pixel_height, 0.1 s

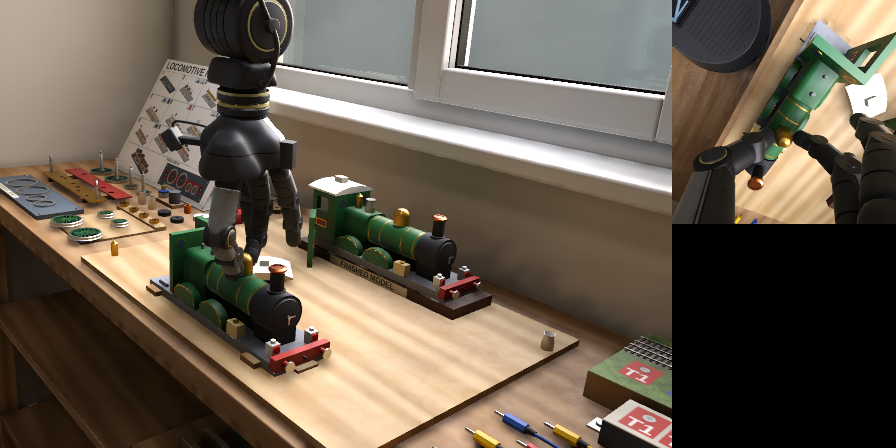R -96 290 760, 1 100 6, 31 -6 95, 23, tips 0 -24 176, 30 94 176, 0 22 178, -30 94 176. Camera 397, 2 30 95, 100 -7 0

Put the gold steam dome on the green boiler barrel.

R242254107500500500507t500495500i500502499m500505500r500502499
